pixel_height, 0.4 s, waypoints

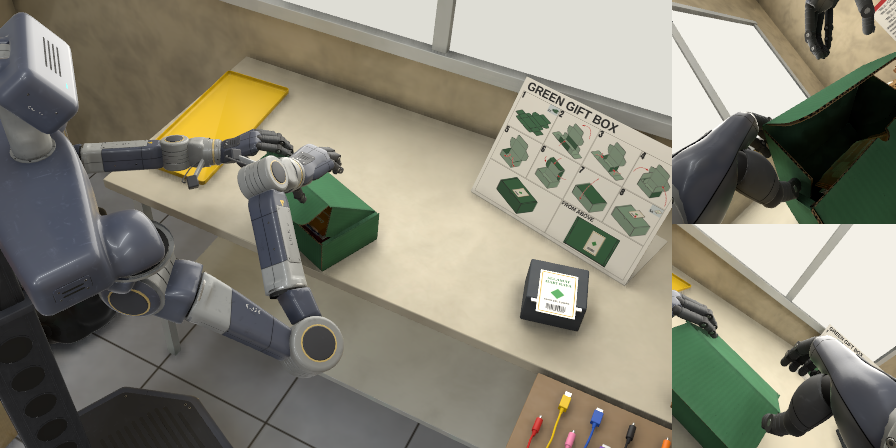R -30 1037 1160, 18 93 32, 51 -37 78, 68, tips 15 5 125, 21 88 125, 4 88 125, -13 89 121, -27 89 109. L -109 1147 1332, 81 58 2, -58 81 -2, 51, tips 15 -19 124, 21 -87 125, 4 -83 125, -12 -78 122, -28 -80 109. Base. Camera 1263, 1 71 71, 100 -2 0

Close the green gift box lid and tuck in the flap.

R299167219475513518501t500500500i500500500m500500500r500500500l500502500 L281167109500500500508t500511501i500505500m500500500r500500500l500500500 B500500500
